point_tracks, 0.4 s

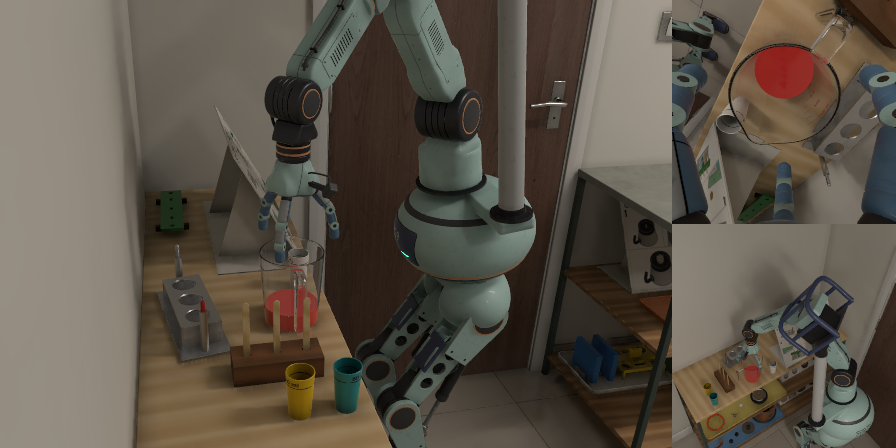R -79 23 1224, -4 91 41, -95 9 -29, 142, tips 0 -79 146, 68 39 147, -68 39 147. Base. Camera 697, 3 -91 -41
0: (292.0, 173.2, 1.175)
1: (333.7, 231.2, 1.247)
2: (247.4, 239.8, 1.200)
3: (0.000, -0.079, 0.146)
4: (0.068, 0.039, 0.147)
5: (-0.068, 0.039, 0.147)
base: (0.000, 0.000, 0.000)

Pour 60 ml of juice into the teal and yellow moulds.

0: (291.6, 189.6, 1.186)
1: (330.3, 246.5, 1.256)
2: (250.3, 254.9, 1.213)
3: (0.000, -0.073, 0.147)
4: (0.063, 0.037, 0.147)
5: (-0.064, 0.037, 0.147)
